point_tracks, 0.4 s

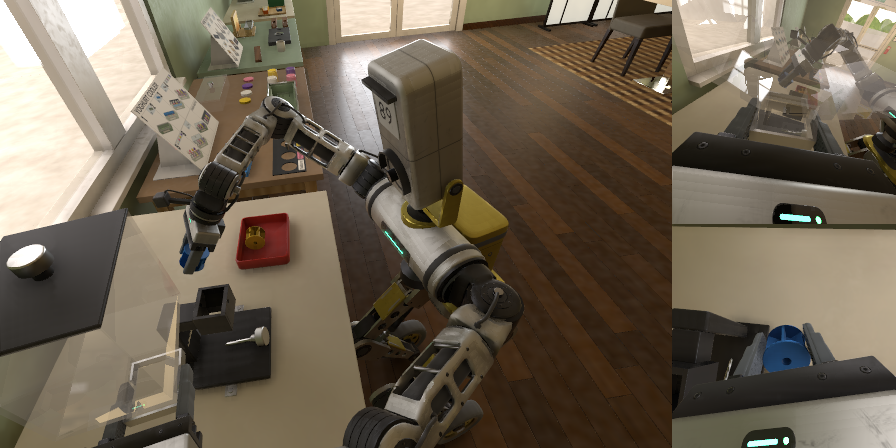R -327 77 757, -48 77 43, -42 -63 66, 52. L -237 213 455, -28 -50 82, 95 -25 17, 66. Base. Camera 700, -7 -73 -68
0: (203.5, 215.5, 0.705)
1: (188.8, 269.6, 0.733)
2: (184.3, 246.9, 0.780)
10: (138.4, 486.4, 0.357)
11: (189.1, 373.8, 0.463)
12: (121.1, 395.3, 0.448)
base: (0.000, 0.000, 0.000)

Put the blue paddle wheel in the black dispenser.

0: (230.2, 211.8, 0.659)
1: (194.9, 262.4, 0.674)
2: (194.0, 240.8, 0.717)
10: (138.5, 486.2, 0.356)
11: (185.1, 374.6, 0.461)
12: (125.1, 393.5, 0.448)
